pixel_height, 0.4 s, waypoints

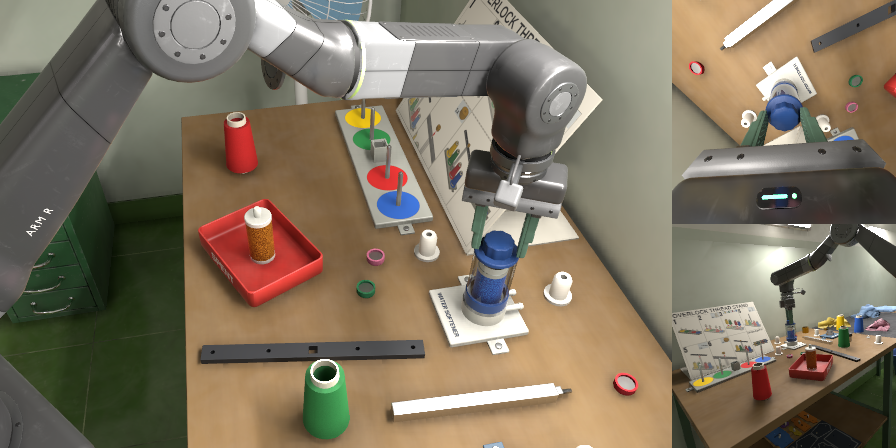R 207 559 569, 0 100 0, -96 0 29, 46. Base. Camera 703, 0 68 73, 100 1 0

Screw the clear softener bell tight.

R499241144500500500480 B500500500
